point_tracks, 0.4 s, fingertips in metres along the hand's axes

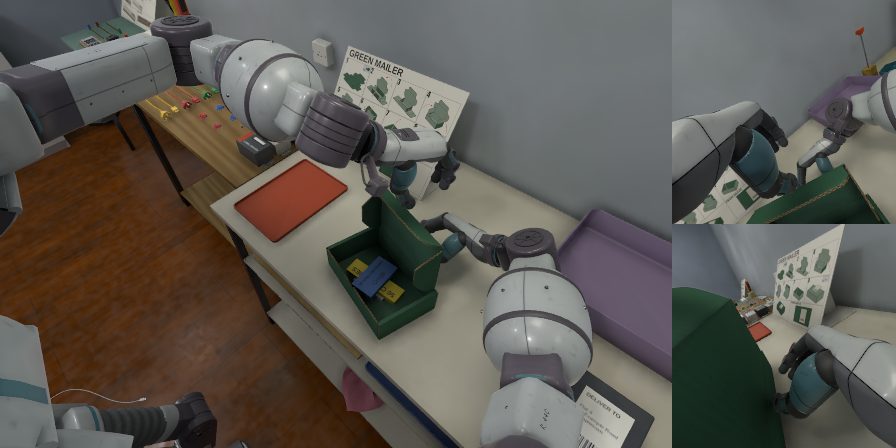R 189 61 880, -72 45 53, 1 -76 65, 36, tips 22 30 153, 30 86 155, 6 86 155. L 164 -62 696, 29 53 80, -83 56 -7, 50, tips 21 -23 153, 30 -93 154, 6 -93 155. Base. Camera 778, -7 -65 -75
0: (463.4, 226.5, 0.816)
1: (418.3, 259.2, 0.861)
2: (415.2, 239.8, 0.898)
3 thumb: (0.022, 0.030, 0.153)
4 index: (0.030, 0.086, 0.155)
5 middle: (0.006, 0.086, 0.155)
10: (417.0, 143.3, 0.600)
11: (408.8, 199.6, 0.693)
12: (440.0, 178.4, 0.698)
13 thumb: (0.021, -0.023, 0.153)
14 index: (0.030, -0.093, 0.154)
15 middle: (0.006, -0.093, 0.155)
base: (0.000, 0.000, 0.000)

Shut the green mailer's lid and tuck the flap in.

0: (460.8, 227.8, 0.814)
1: (415.8, 260.5, 0.860)
2: (412.8, 241.0, 0.896)
3 thumb: (0.021, 0.030, 0.153)
10: (404.2, 157.0, 0.607)
11: (397.4, 211.2, 0.699)
12: (428.4, 190.4, 0.705)
13 thumb: (0.021, -0.022, 0.153)
14 index: (0.030, -0.094, 0.155)
